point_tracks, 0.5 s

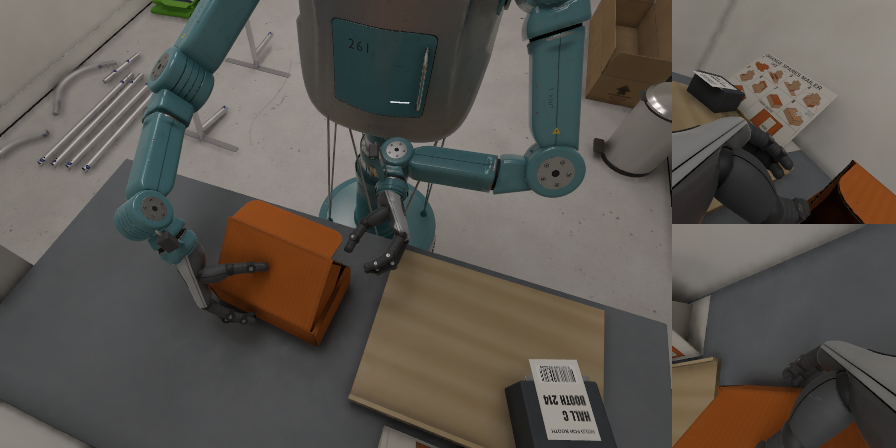R -145 123 680, 94 18 28, -26 92 30, 93, tips 16 -7 124, 21 101 126, 4 101 125. L 45 58 695, -74 67 -13, -64 -63 44, 36, tips 15 -21 124, 21 -72 125, 5 -72 125. Base. Camera 1499, -3 -53 -85
0: (181.9, 283.4, 0.646)
1: (259.8, 264.3, 0.663)
2: (247.2, 319.2, 0.697)
3: (0.016, -0.007, 0.124)
4: (0.021, 0.101, 0.126)
5: (0.004, 0.101, 0.125)
10: (407.0, 211.1, 0.710)
11: (349.7, 244.9, 0.707)
12: (370.3, 265.3, 0.683)
13: (0.015, -0.021, 0.124)
14: (0.021, -0.072, 0.125)
15: (0.005, -0.072, 0.125)
base: (0.000, 0.000, 0.000)

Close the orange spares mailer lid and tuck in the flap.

0: (182.1, 283.5, 0.646)
1: (260.0, 264.5, 0.663)
2: (247.2, 319.3, 0.697)
3: (0.014, -0.007, 0.124)
5: (0.004, 0.100, 0.125)
10: (424.2, 196.0, 0.641)
11: (357.9, 223.1, 0.677)
12: (372.1, 248.1, 0.649)
14: (0.021, -0.073, 0.124)
